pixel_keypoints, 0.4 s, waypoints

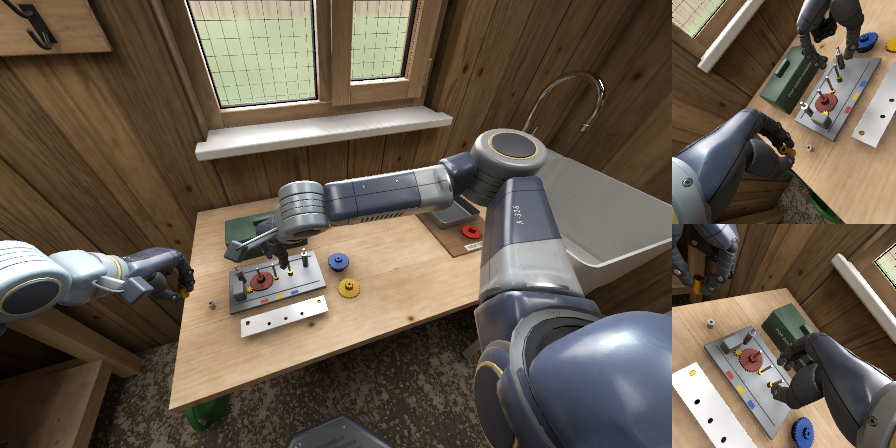R -133 78 534, 0 72 69, -66 -52 54, 29, tips 15 25 124, 24 69 125, 6 69 125, -10 40 65, -21 39 59. L -313 134 475, 0 72 69, -17 68 -71, 5, tips 15 -35 124, 24 -55 125, 6 -54 125, -10 -42 57, -22 -41 51. Base. Head -18 43. Camera 540, 0 -72 -69

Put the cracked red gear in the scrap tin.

R407508554425570549416553542t500501500i500500500m500500500r500500501l500500501 L314540502343603506348591497t502492498i499505498m500503499r500501501l501501501 B500499500 E501500
